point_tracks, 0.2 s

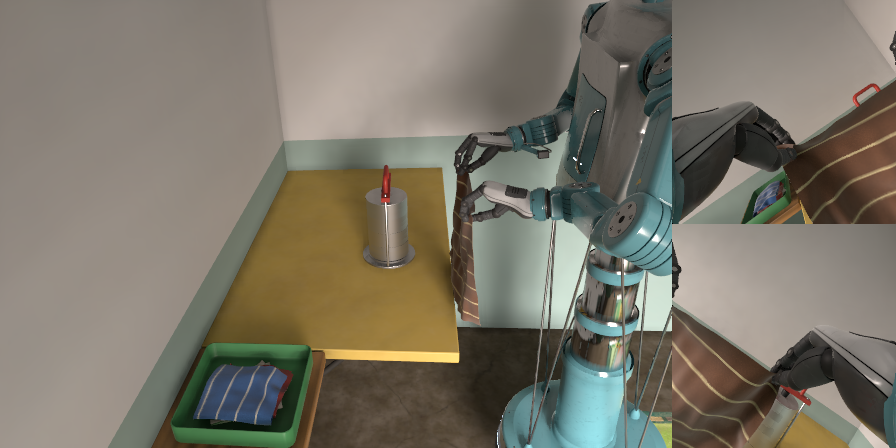R 313 -133 1380, -60 77 21, -80 -54 -28, 0, tips 14 42 125, 23 49 125, 4 48 125. L 282 -16 1175, -53 50 69, 77 62 15, 0, tips 17 -41 123, 22 -55 125, 4 -52 124. Base. Camera 865, -8 -87 -48
0: (493.0, 130.3, 1.354)
1: (464.1, 171.8, 1.383)
2: (458.2, 167.2, 1.377)
3: (0.014, 0.042, 0.125)
4: (0.023, 0.049, 0.125)
5: (0.004, 0.048, 0.125)
10: (511.1, 184.1, 1.093)
11: (472.2, 218.1, 1.177)
12: (465.2, 212.3, 1.174)
13: (0.017, -0.041, 0.123)
14: (0.022, -0.055, 0.125)
15: (0.004, -0.052, 0.124)
base: (0.000, 0.000, 0.000)

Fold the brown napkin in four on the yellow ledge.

0: (493.0, 130.5, 1.354)
1: (464.1, 172.0, 1.383)
2: (458.2, 167.4, 1.377)
3: (0.017, 0.060, 0.118)
4: (0.020, 0.038, 0.121)
5: (0.004, 0.043, 0.123)
10: (511.2, 184.2, 1.093)
11: (472.2, 218.1, 1.177)
12: (465.2, 212.2, 1.174)
13: (0.017, -0.052, 0.119)
14: (0.020, -0.046, 0.122)
15: (0.004, -0.050, 0.123)
